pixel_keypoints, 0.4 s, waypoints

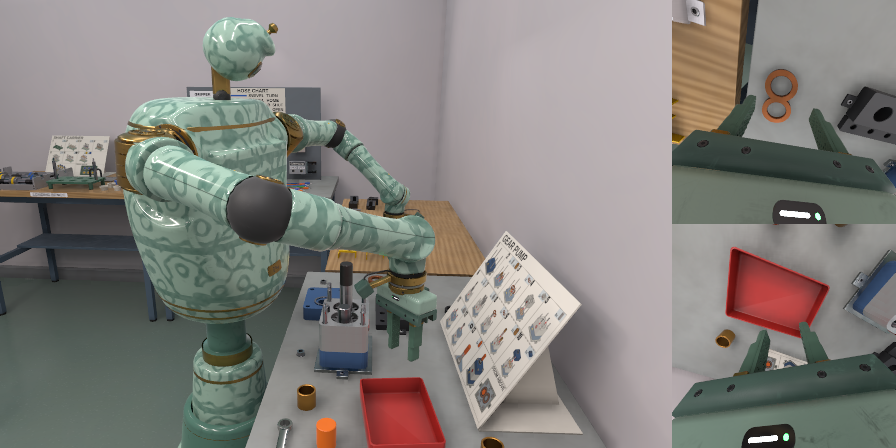R 125 228 883, 0 96 28, -58 -23 78, 42. L 181 109 1535, -1 96 29, -2 29 -96, 75. Base. Camera 621, 0 -96 -28

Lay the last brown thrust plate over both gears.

R569593500 L556510511557570512553553511
